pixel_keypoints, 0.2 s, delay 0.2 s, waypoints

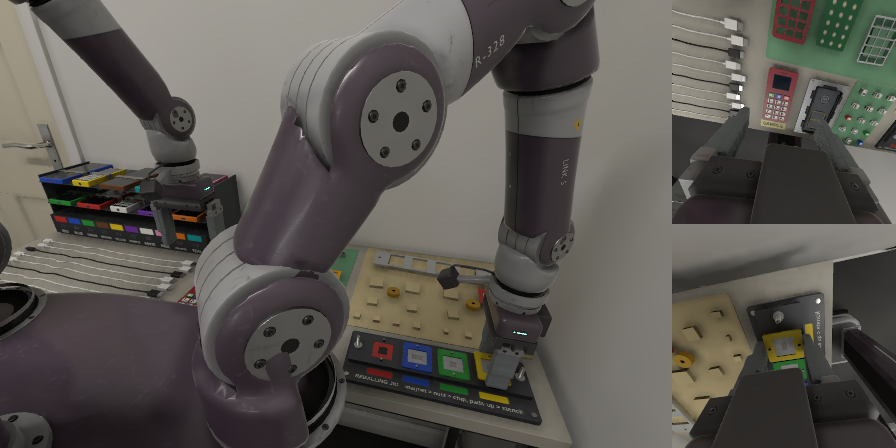R 242 213 489, -1 90 44, -24 42 -87, 51. L -271 31 605, -1 90 44, 98 10 -19, 94. Base. Camera 438, 1 -90 -44

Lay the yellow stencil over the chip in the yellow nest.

R675618505651684500659736510 L345432500385528500332518500 B501501500
